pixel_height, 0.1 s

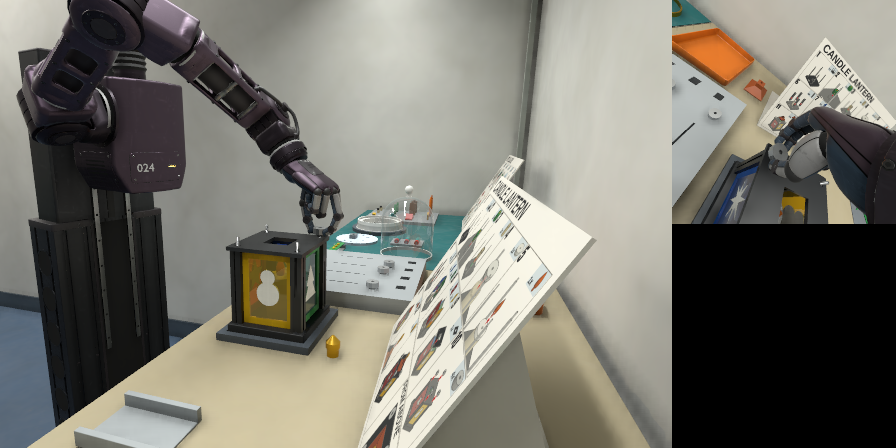R -24 151 705, 0 100 -1, 90 0 -43, 18, tips 12 23 104, 20 54 105, 5 54 105, -8 34 48, -18 35 43. Base. Camera 287, 0 20 98, 100 -2 0

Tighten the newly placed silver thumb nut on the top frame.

R320227137500558499485t502515496i498492497m500494498r500501499l501499501 B500500500
